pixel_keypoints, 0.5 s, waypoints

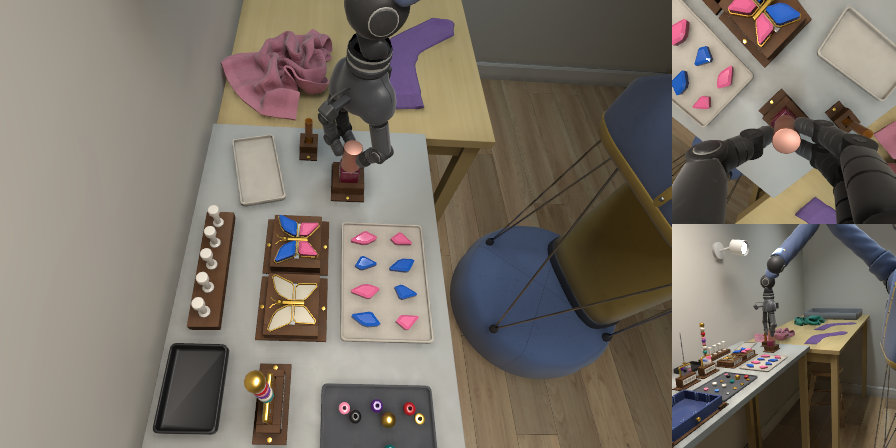R 31 -129 687, -7 48 87, -67 -67 32, 23, tips 0 -23 176, 15 22 178, -15 23 178. Camera 637, 6 -49 -87

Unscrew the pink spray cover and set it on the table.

R525309502527393508506383494t500499500i500501500m500501500
